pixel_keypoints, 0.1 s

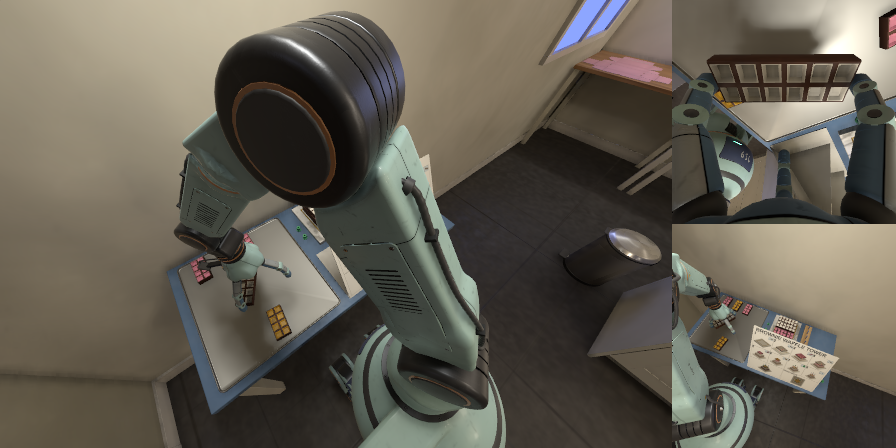R -205 148 612, 13 58 81, 39 -78 49, 142, tips 0 -83 146, 71 42 146, -63 37 147. Base. Camera 700, 0 -60 -80

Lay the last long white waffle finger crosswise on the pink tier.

R420517570418584570454521545t500502500i499498500m501499500 B500500500
